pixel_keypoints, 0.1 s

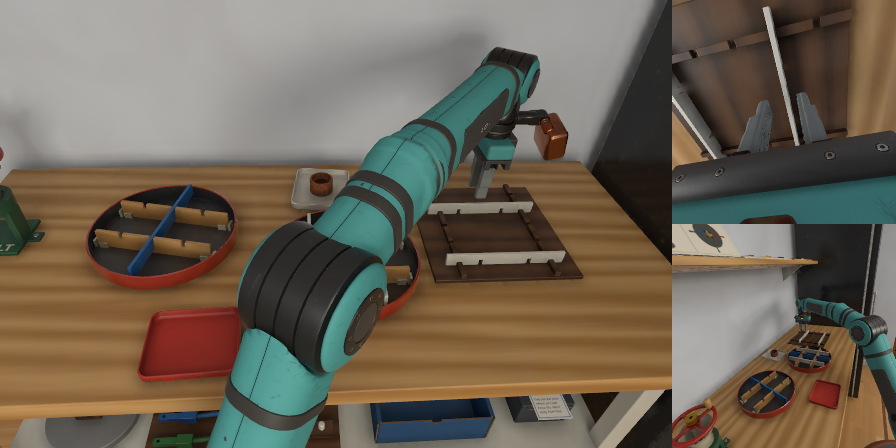R 282 -75 918, -3 77 64, -8 -64 77, 30. Camera 1475, 2 -77 -63

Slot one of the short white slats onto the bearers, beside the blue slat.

R664362504653452503645432503
